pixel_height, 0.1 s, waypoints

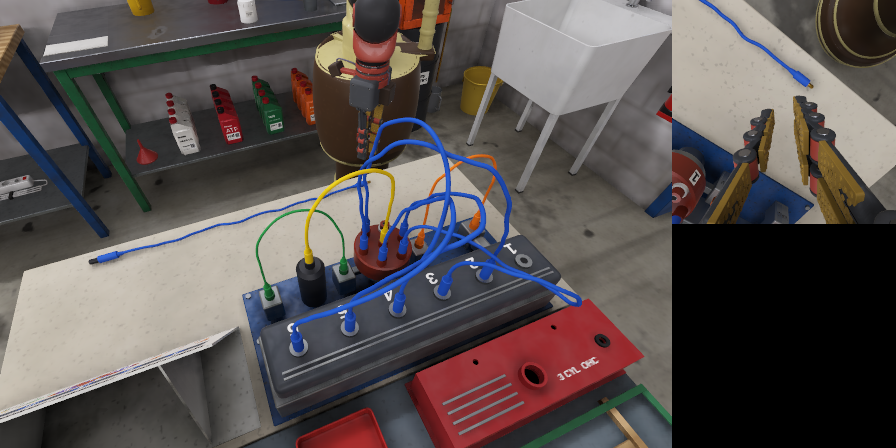R 57 503 662, -3 100 1, 48 0 87, 21. Base. Camera 659, -2 76 65, 100 2 0

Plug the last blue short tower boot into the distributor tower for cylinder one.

R361144154500466499500 B500500500
